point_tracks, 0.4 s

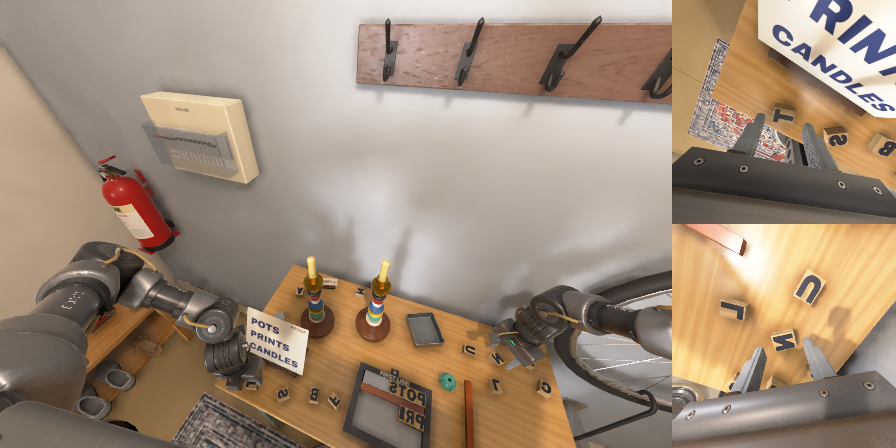R 517 407 713, 0 77 64, -30 -61 73, 52. L -250 449 659, 0 76 65, 100 3 -4, 52. Base. Camera 823, 0 -76 -65
0: (521.1, 336.6, 0.636)
1: (510.9, 366.1, 0.687)
2: (491.8, 342.3, 0.739)
10: (236.2, 364.0, 0.581)
11: (260.4, 379.7, 0.657)
12: (235.9, 378.3, 0.660)
base: (0.000, 0.000, 0.000)

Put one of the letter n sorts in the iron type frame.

0: (516.5, 340.6, 0.651)
1: (506.8, 368.9, 0.702)
2: (488.2, 345.5, 0.754)
10: (236.3, 364.0, 0.581)
11: (260.5, 379.7, 0.657)
12: (235.9, 378.3, 0.660)
